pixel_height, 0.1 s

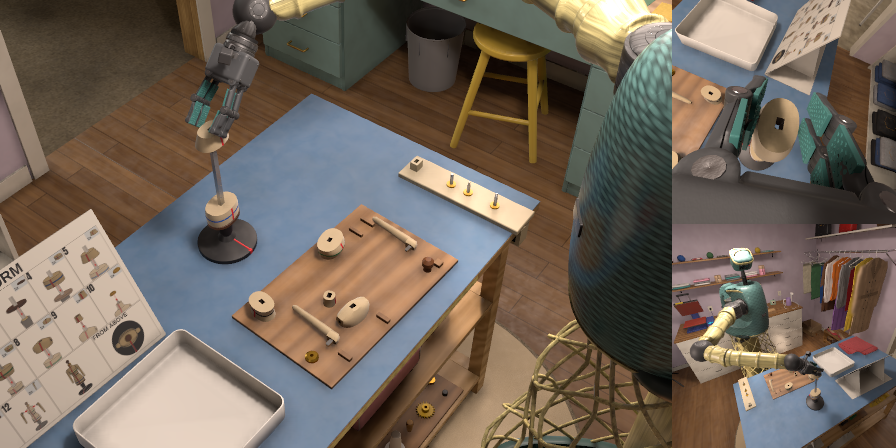R -266 1056 1297, -41 67 -62, -85 -2 53, 45. Base. Camera 1400, -1 72 69, 100 2 0

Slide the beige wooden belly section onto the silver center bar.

R208126333500500500496 B500500500
